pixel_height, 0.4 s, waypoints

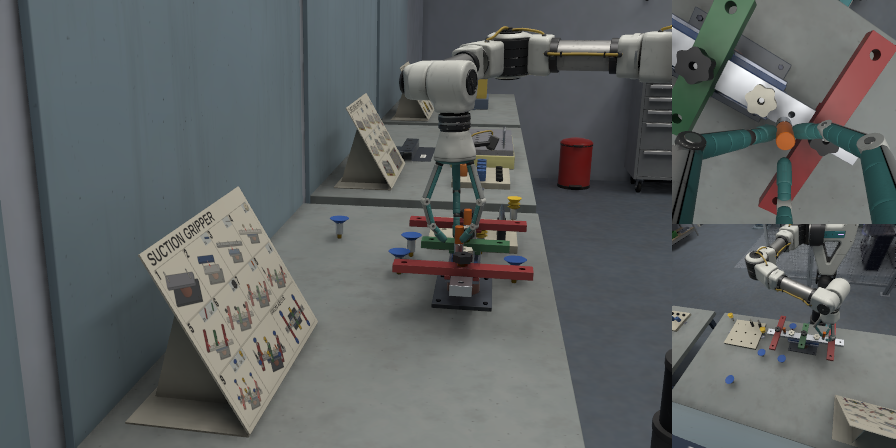R 229 439 1471, 5 100 -1, -18 0 -98, 24, tips 0 -13 200, 13 8 201, -23 13 199. Base. Camera 603, 0 27 96, 100 0 0

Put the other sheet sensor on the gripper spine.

R460240154500501502485t500506498i493491497m500500500 B500500500
